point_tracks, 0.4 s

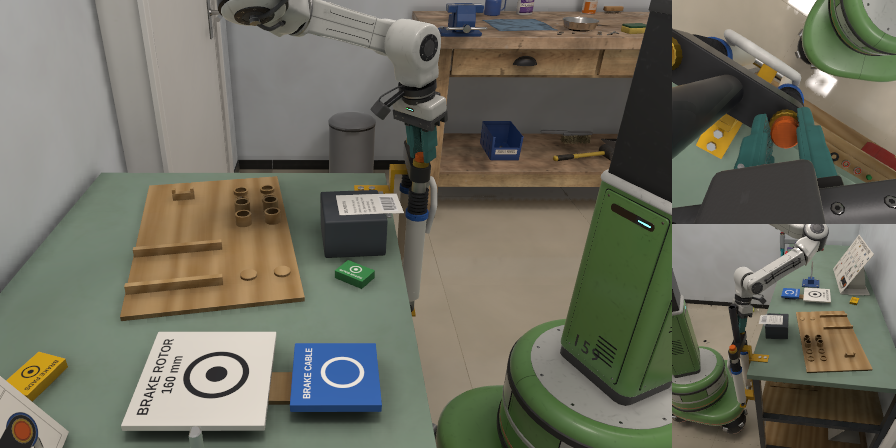R 173 -143 1144, 16 77 61, 67 37 -64, 24. Base. Camera 558, 0 -87 -49
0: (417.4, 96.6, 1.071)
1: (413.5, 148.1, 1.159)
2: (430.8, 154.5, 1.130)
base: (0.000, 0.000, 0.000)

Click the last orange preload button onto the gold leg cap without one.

0: (417.4, 95.8, 1.070)
1: (410.7, 146.4, 1.163)
2: (433.7, 155.0, 1.125)
